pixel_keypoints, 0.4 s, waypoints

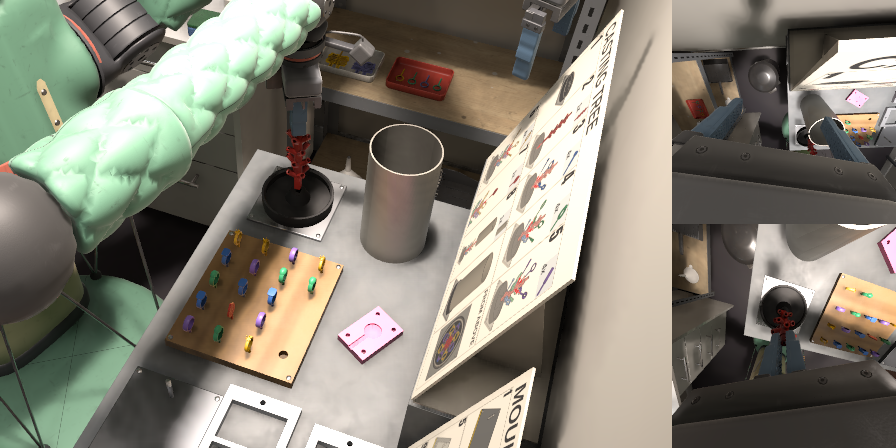R -54 -144 1076, -4 65 76, 17 75 -64, 8. L 268 -230 974, -5 65 76, -58 60 -55, 110. Camera 899, 5 -65 -76

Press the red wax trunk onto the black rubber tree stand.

R462248503461342502463358504 L731123500682270500725199500
